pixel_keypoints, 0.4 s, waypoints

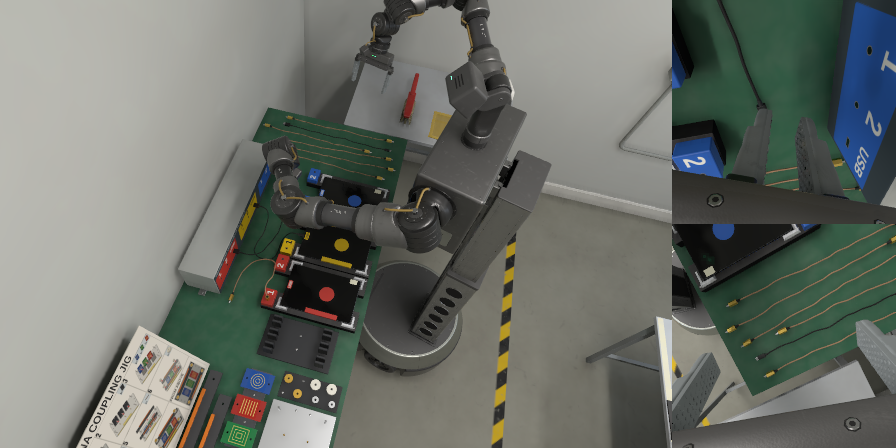R 118 -501 1599, -21 73 65, -87 -45 22, 110. L -196 -174 1698, -16 24 96, -81 -58 0, 21. Base. Camera 1475, 5 -51 -86

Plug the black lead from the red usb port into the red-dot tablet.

R541240500 L453413532449426532460428532 B500500500
